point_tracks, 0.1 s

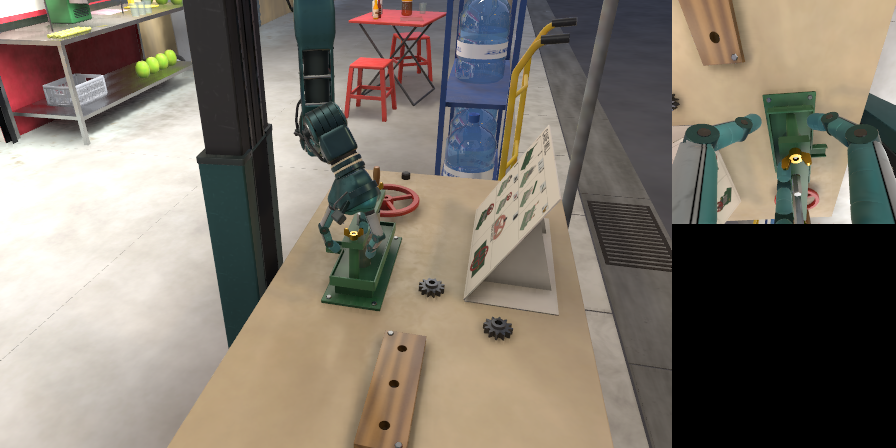R 39 36 1057, 5 82 58, -66 -41 63, 70, tips 0 -39 152, 34 20 153, -44 26 154. Base. Camera 719, -2 -87 -49
0: (353.2, 189.4, 0.988)
1: (370.8, 251.2, 1.029)
2: (339.8, 231.6, 1.086)
3: (0.000, -0.039, 0.152)
4: (0.034, 0.020, 0.153)
5: (-0.044, 0.026, 0.154)
base: (0.000, 0.000, 0.000)

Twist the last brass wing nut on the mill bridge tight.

0: (352.7, 191.7, 0.978)
1: (367.7, 252.8, 1.022)
2: (341.8, 236.2, 1.071)
5: (-0.019, 0.011, 0.148)
